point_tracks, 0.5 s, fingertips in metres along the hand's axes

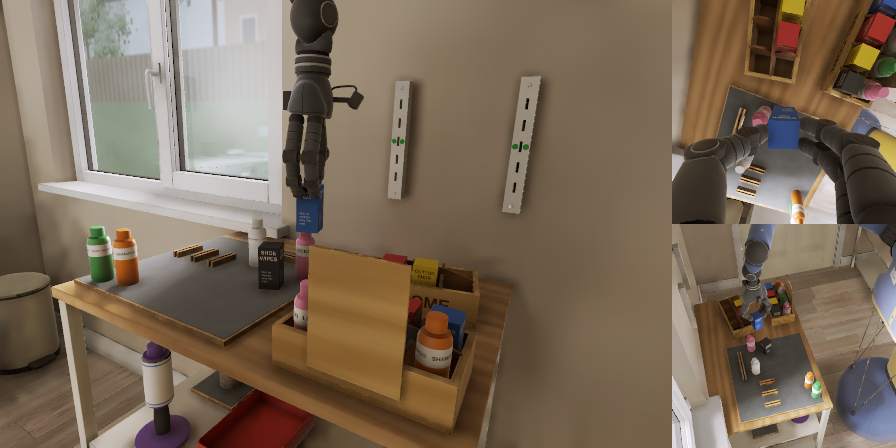R -45 -72 653, -4 97 24, -21 22 -95, 36, tips 0 -30 177, 15 28 178, -15 29 178. Base. Camera 300, 4 -97 -24
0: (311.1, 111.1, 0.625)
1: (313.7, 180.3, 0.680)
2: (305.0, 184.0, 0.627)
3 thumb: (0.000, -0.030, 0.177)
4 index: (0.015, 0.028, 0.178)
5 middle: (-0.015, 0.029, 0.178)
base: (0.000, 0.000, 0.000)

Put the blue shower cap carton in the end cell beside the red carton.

0: (366.4, 120.6, 0.616)
1: (365.4, 190.6, 0.663)
2: (359.6, 193.8, 0.625)
3 thumb: (0.000, -0.024, 0.175)
4 index: (0.015, 0.022, 0.176)
5 middle: (-0.015, 0.024, 0.177)
